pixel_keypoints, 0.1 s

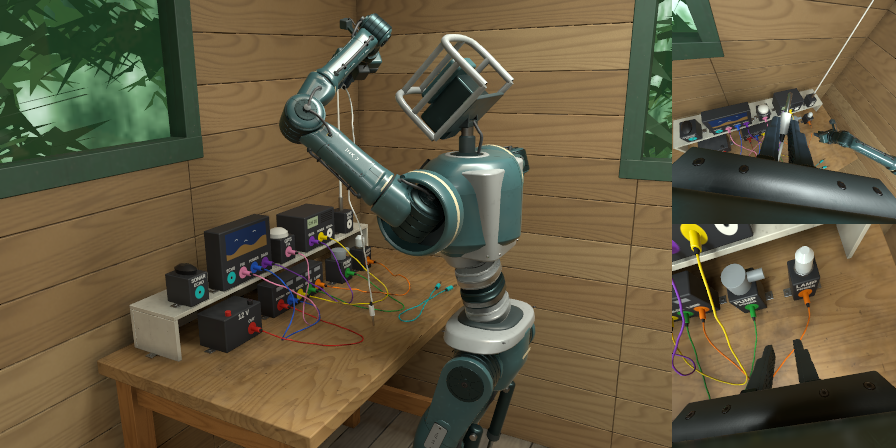R 186 43 2052, -40 78 49, 54 -23 81, 27. L 18 -365 1574, -34 37 86, 90 -14 42, 12. Base. Camera 1559, -3 -97 -26

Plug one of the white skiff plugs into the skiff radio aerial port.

R570475500 L536243531521283528514284531 B500500500
